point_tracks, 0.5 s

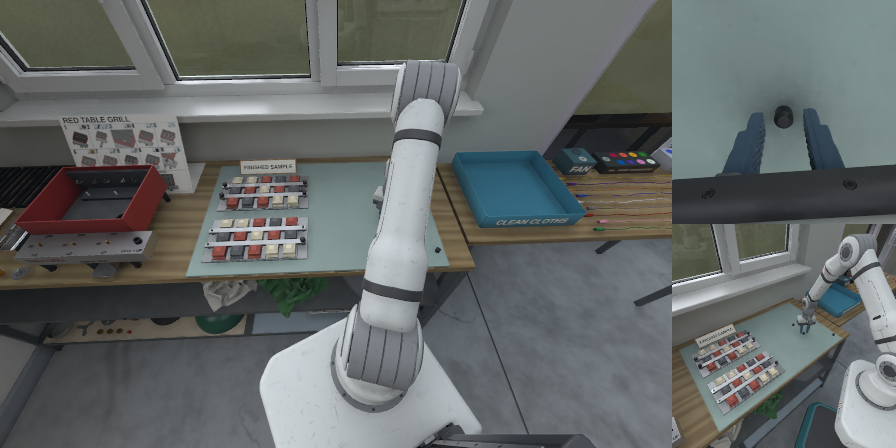R 185 -22 980, 0 62 79, -89 -36 29, 32. Base. Head -27 52. Camera 793, 0 -62 -79
0: (391.3, 193.8, 0.885)
1: (392.8, 219.6, 0.972)
2: (379.3, 214.5, 0.987)
base: (0.000, 0.000, 0.000)
head: (-0.473, 0.908)

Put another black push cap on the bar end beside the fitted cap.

0: (390.7, 196.3, 0.895)
1: (392.2, 221.6, 0.982)
2: (378.9, 216.5, 0.997)
